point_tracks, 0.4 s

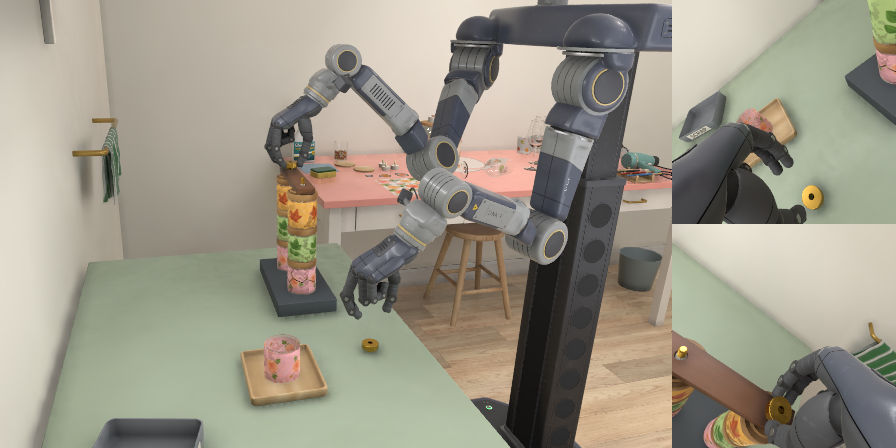R -96 -134 1229, -3 95 33, -96 6 -26, 21, tips 16 28 124, 24 64 125, 6 65 125, -10 40 59, -21 40 53. L 62 145 1010, -2 93 36, 96 -8 25, 40, tips 15 -19 124, 24 -74 126, 6 -74 125, -10 -41 66, -21 -39 59. Base. Camera 1344, 3 -95 -32
0: (289.8, 102.9, 1.190)
1: (299.2, 159.7, 1.234)
2: (280.0, 160.3, 1.224)
3: (0.016, 0.028, 0.124)
4: (0.024, 0.064, 0.125)
5: (0.006, 0.065, 0.125)
6: (-0.010, 0.040, 0.059)
7: (-0.021, 0.040, 0.053)
10: (373.3, 243.0, 0.967)
11: (386.7, 304.2, 1.018)
12: (354.0, 308.2, 1.003)
13: (0.015, -0.019, 0.124)
14: (0.024, -0.074, 0.126)
15: (0.006, -0.074, 0.125)
16: (-0.010, -0.041, 0.066)
17: (-0.021, -0.039, 0.059)
base: (0.000, 0.000, 0.000)

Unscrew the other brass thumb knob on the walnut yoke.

0: (289.6, 103.0, 1.191)
1: (292.0, 159.0, 1.242)
2: (286.1, 161.4, 1.218)
3: (0.015, 0.040, 0.121)
4: (0.023, 0.058, 0.124)
5: (0.006, 0.060, 0.123)
6: (-0.011, 0.042, 0.056)
7: (-0.021, 0.041, 0.051)
10: (373.3, 242.9, 0.968)
11: (386.6, 304.1, 1.018)
12: (353.9, 308.1, 1.003)
16: (-0.010, -0.041, 0.065)
17: (-0.022, -0.040, 0.059)
